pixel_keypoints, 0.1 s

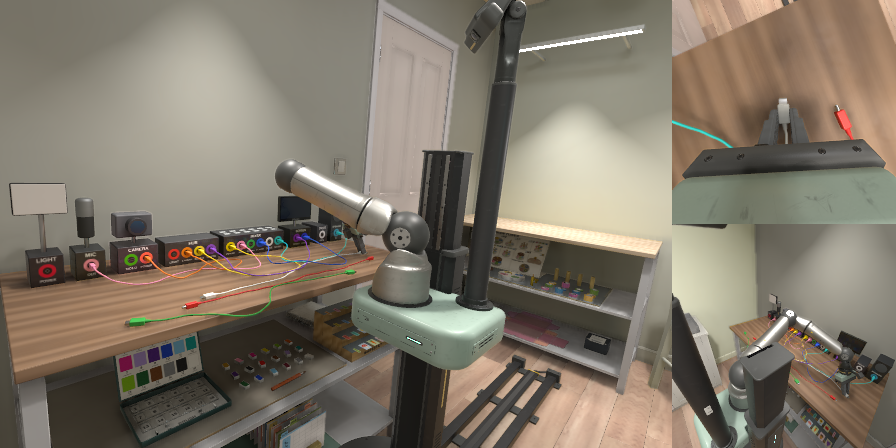R 104 107 1443, 32 88 35, 45 18 -87, 16. Base. Camera 364, 6 -98 -17

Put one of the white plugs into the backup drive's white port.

R516495498523533494526534503 B500500500
